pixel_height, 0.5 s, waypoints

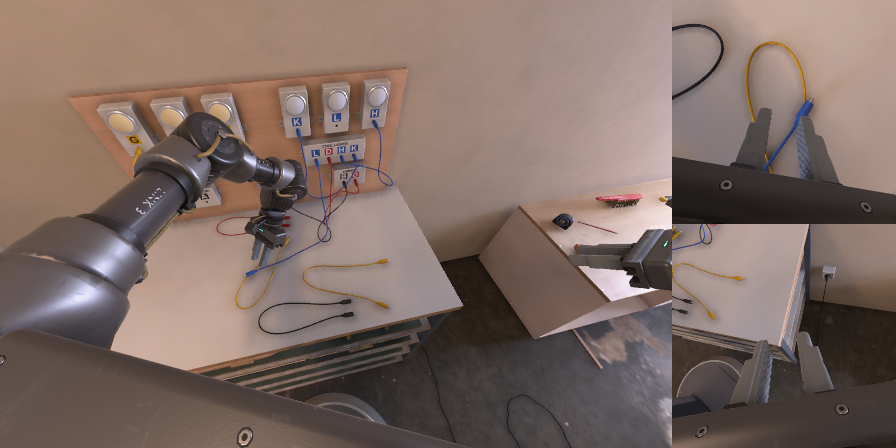R 473 412 266, -38 76 53, 81 -1 58, 25. L -233 655 411, -35 83 -43, -77 1 63, 25. Base. Head 12 50. Camera 744, 0 77 64, 100 0 0

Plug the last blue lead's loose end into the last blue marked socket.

R581254333 L251261068499550502500 B500500500
